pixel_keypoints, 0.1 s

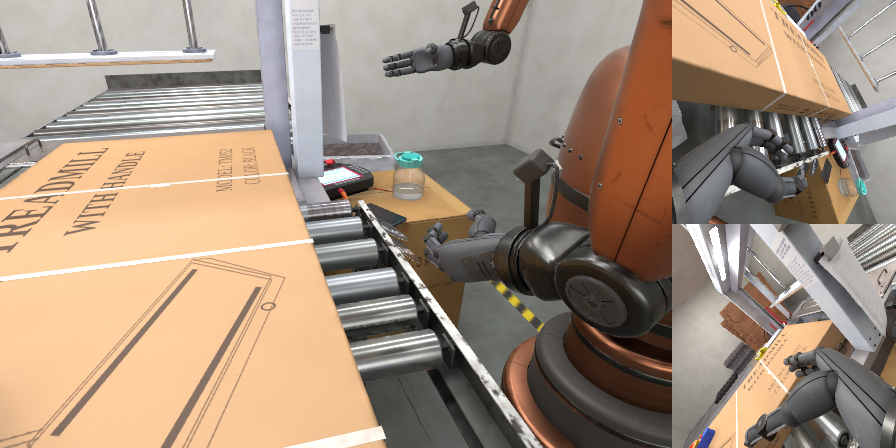R 148 -345 824, -60 36 -71, -77 -3 64, 81, tips 13 -10 103, 18 89 104, 3 90 105, -11 90 102. L 150 1 495, 16 -41 90, 80 -48 -36, 31, tips 13 -18 104, 20 -61 105, 5 -61 105, -8 -34 56. Camera 1161, -1 -89 -46

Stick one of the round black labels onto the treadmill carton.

R594246500 L621571564635485543600520552t500500500i500500500m500500500r500500499
